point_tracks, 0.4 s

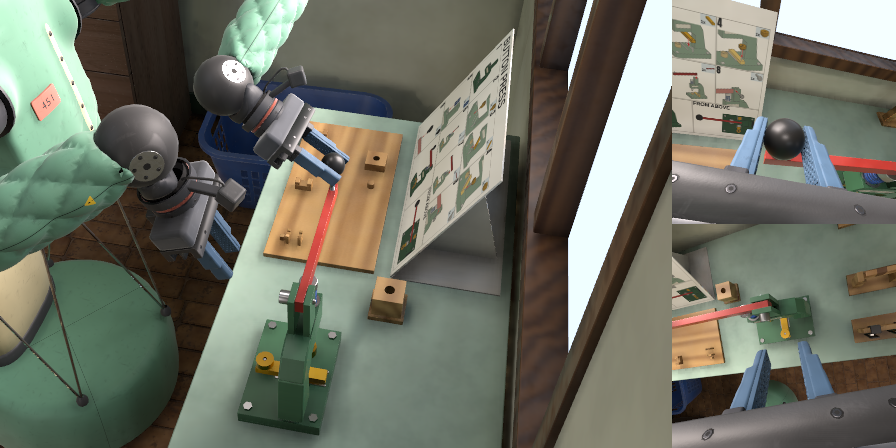R -138 41 1046, 36 60 72, -14 79 -59, 31. L -1 -86 1283, 79 57 22, -29 66 -69, 36. Base. Camera 1122, 3 -69 -72
0: (176.5, 196.4, 0.960)
1: (228.7, 239.9, 1.061)
2: (219.7, 273.1, 1.031)
10: (270.9, 120.0, 1.257)
11: (329.3, 178.1, 1.264)
12: (339.8, 155.5, 1.302)
base: (0.000, 0.000, 0.000)

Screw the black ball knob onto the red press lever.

0: (176.5, 196.7, 0.960)
1: (228.7, 240.1, 1.061)
2: (219.7, 273.3, 1.031)
10: (270.9, 123.2, 1.256)
11: (330.5, 178.8, 1.267)
12: (338.9, 160.1, 1.299)
